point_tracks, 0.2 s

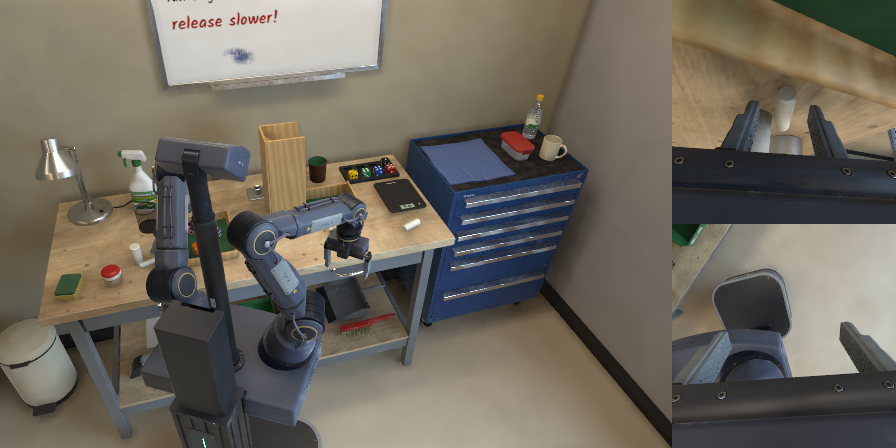R 31 131 1486, -3 77 63, 92 27 -29, 110. L -649 113 1814, -49 84 24, 60 52 -61, 48. Base. Camera 1435, 3 -77 -63
0: (347.3, 236.5, 1.410)
1: (325.6, 260.6, 1.505)
2: (366.1, 273.7, 1.467)
10: (169.1, 226.5, 1.785)
11: (159.1, 259.6, 1.793)
12: (152.0, 249.0, 1.835)
base: (0.000, 0.000, 0.000)

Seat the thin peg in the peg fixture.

0: (347.2, 236.5, 1.410)
1: (325.6, 260.7, 1.505)
2: (366.0, 273.8, 1.467)
10: (168.8, 228.8, 1.788)
11: (158.9, 261.8, 1.797)
12: (151.8, 251.1, 1.838)
